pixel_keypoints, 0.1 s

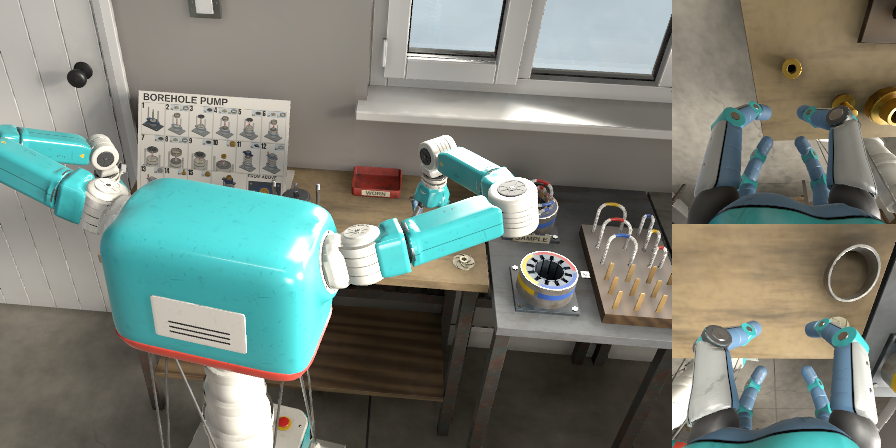R 231 -5 1769, -2 75 66, 64 52 -57, 66, tips 0 -40 123, 39 0 123, 0 39 123, -39 0 123. L -566 -8 1834, -1 77 64, 80 -38 47, 42, tips 0 28 123, 27 0 123, 0 -28 123, -27 0 123. Camera 1247, 2 -76 -65

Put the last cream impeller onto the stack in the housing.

R619458503601499505626530500t500500500i502500500m500502500r498500500 L273438500294486501270501499t500500499i500500500m500500500r500500500
